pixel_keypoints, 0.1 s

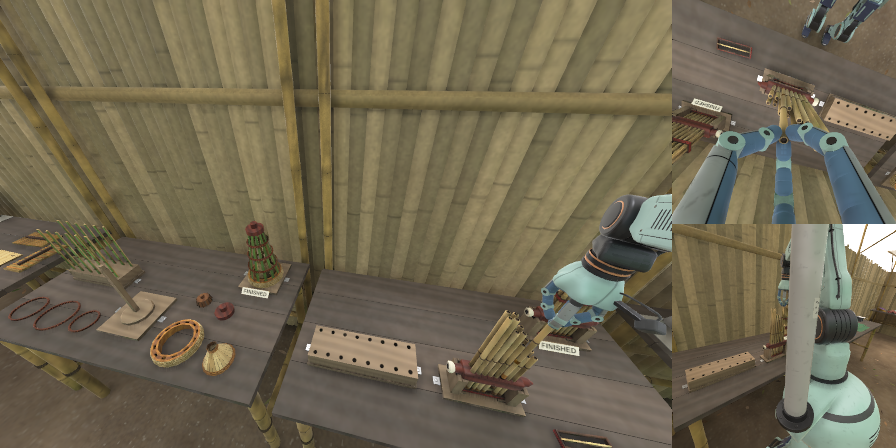R 478 207 486, -1 83 55, -92 -22 32, 6, tips 0 -11 146, 10 5 146, -9 5 146. Base. Head 11 34. Camera 854, 0 -83 -56

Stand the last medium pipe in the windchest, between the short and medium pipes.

R750584514724644511706636515t500518489i477487483m523487483
